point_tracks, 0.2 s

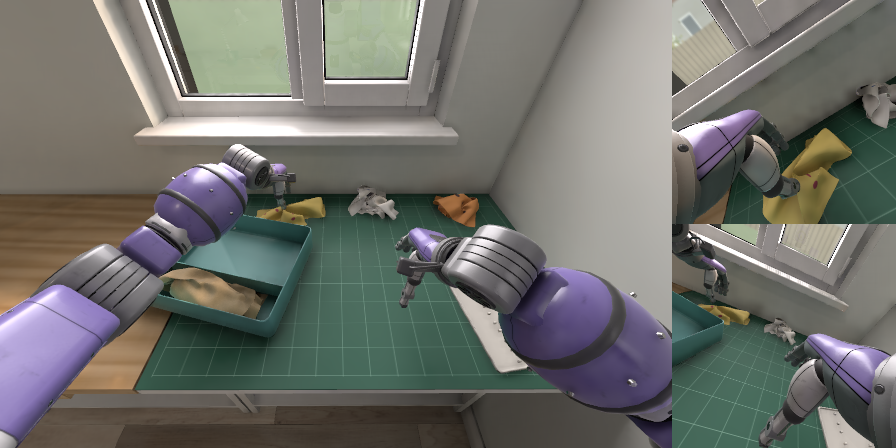R 126 89 479, -19 64 75, 14 -74 66, 96, tips 15 -12 123, 21 106 124, 4 107 125, -13 107 121. L -143 -76 712, 8 60 79, 0 80 -61, 46, tips 15 -16 125, 21 -78 125, 4 -78 125, -12 -78 122. Base. Head 4 42. Camera 519, 0 -74 -67
0: (433.2, 231.3, 0.389)
1: (403.5, 299.4, 0.441)
2: (401.5, 245.8, 0.517)
3: (0.015, -0.012, 0.123)
4: (0.021, 0.106, 0.124)
5: (0.004, 0.107, 0.125)
6: (-0.013, 0.107, 0.121)
10: (271.7, 161.6, 0.616)
11: (281.9, 204.8, 0.691)
12: (284.9, 187.4, 0.732)
13: (0.015, -0.016, 0.125)
14: (0.021, -0.078, 0.125)
15: (0.004, -0.078, 0.125)
16: (-0.012, -0.078, 0.122)
base: (0.000, 0.000, 0.000)
head: (0.071, 0.733)

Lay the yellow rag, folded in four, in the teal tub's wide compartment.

0: (433.2, 231.3, 0.389)
1: (403.5, 299.4, 0.441)
2: (401.5, 245.9, 0.517)
3: (0.015, -0.011, 0.123)
10: (273.2, 164.6, 0.634)
11: (283.0, 206.1, 0.710)
12: (285.7, 189.0, 0.750)
14: (0.021, -0.077, 0.125)
16: (-0.013, -0.078, 0.122)
